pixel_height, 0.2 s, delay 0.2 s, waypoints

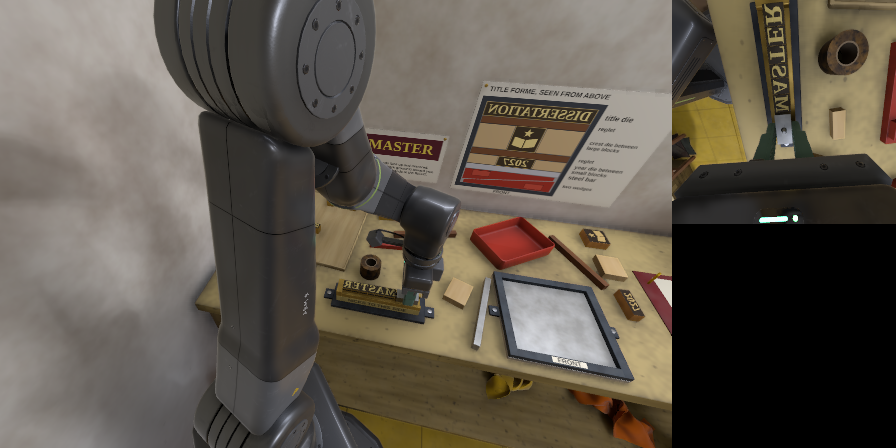R 153 547 366, 0 100 0, 22 0 98, 21. Camera 604, 0 68 73, 100 0 0

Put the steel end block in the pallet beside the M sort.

R408294055500500500516
